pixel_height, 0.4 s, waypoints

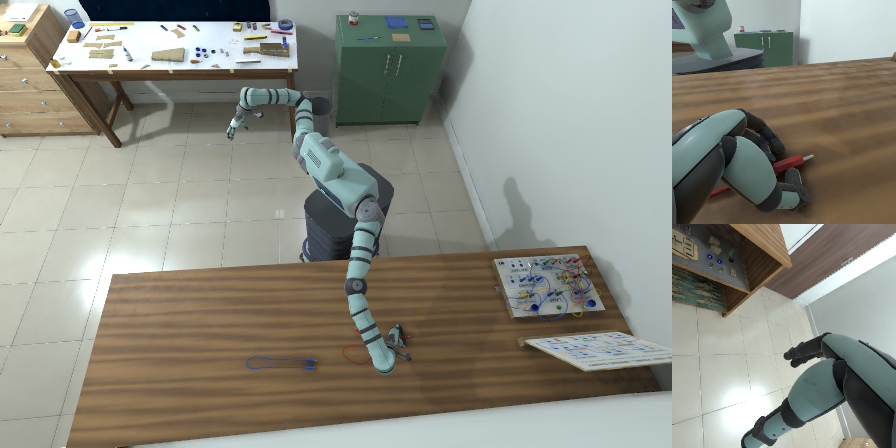R -421 1197 1209, -9 99 12, -73 1 -68, 81, tips 13 -10 103, 18 89 104, 3 90 105. L 355 1390 284, 68 72 11, 15 0 -99, 13, tips 15 -21 90, 14 -57 91, 5 -36 62. Base. Camera 1389, 4 86 51, 100 -5 0

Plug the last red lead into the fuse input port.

R238132191 L403335000500500500493t500495500i500504500m501500500
